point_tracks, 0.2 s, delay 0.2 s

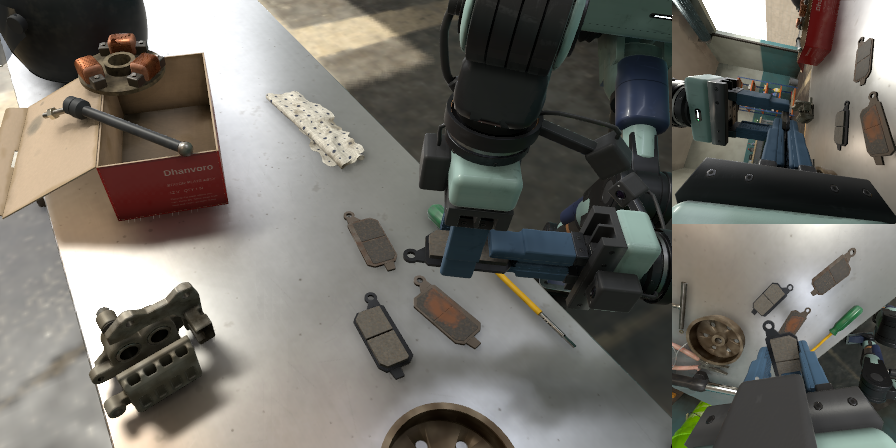R 114 18 502, -1 67 74, 13 -73 67, 41. L 155 25 508, -99 -10 7, -1 68 74, 8. Camera 529, 1 -67 -74
0: (484.4, 142.0, 0.414)
1: (457.1, 268.2, 0.482)
2: (455.6, 218.7, 0.523)
10: (630.1, 262.9, 0.499)
11: (495.7, 259.1, 0.518)
12: (502.7, 240.2, 0.497)

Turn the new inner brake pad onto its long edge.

0: (485.2, 139.2, 0.412)
1: (457.9, 273.1, 0.475)
2: (455.9, 211.4, 0.526)
10: (630.2, 262.6, 0.499)
11: (496.7, 256.4, 0.515)
12: (501.7, 242.9, 0.500)
